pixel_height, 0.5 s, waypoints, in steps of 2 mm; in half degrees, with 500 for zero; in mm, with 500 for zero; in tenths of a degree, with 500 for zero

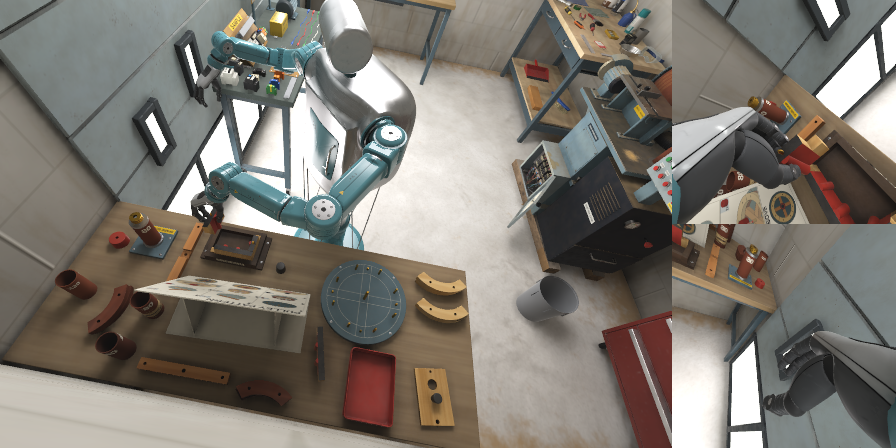R -423 815 1101, 0 100 1, -76 0 -65, 45, tips 15 17 125, 21 77 126, 4 77 125. L -301 835 540, 10 99 -14, 98 -12 -15, 20, tips 14 -27 124, 21 -62 126, 4 -62 125. Base. Camera 1877, 10 83 55, 99 -11 0

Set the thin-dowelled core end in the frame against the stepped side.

R211100530500500499501t500500500i500500500m500500500 L212228480498504500486t502483495i499513496m500505498 B500500500
